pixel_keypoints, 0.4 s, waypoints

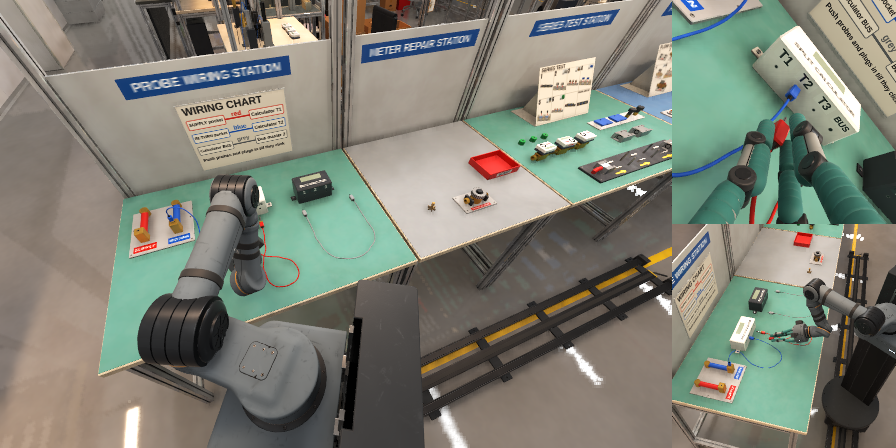R -344 38 981, -38 -36 85, -17 -88 -45, 18. Base. Camera 860, 0 -64 -76

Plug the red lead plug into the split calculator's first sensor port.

R389532542391515536388506541 B500500500
